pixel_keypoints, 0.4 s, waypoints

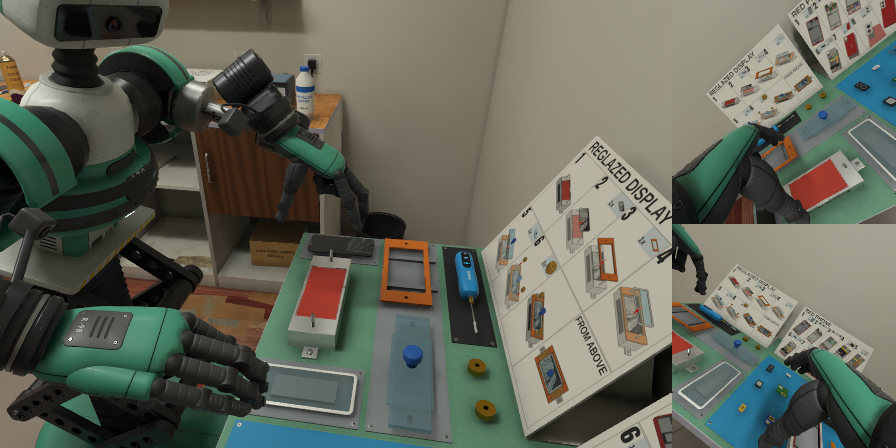R -128 151 414, 32 71 62, 95 -28 -17, 96, tips 15 -12 123, 21 106 124, 4 106 125, -13 107 122, -28 104 102. L -24 -9 663, -1 86 51, -99 -8 12, 96, tips 15 12 123, 23 -106 124, 6 -106 125, -10 -40 66, -21 -39 59. Base. Camera 513, 1 -86 -51

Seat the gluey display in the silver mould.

R405592612447683629536638563i500500500r500500500 L482376500t500500500i499500500m500500500r500500500l500500501 B500500500
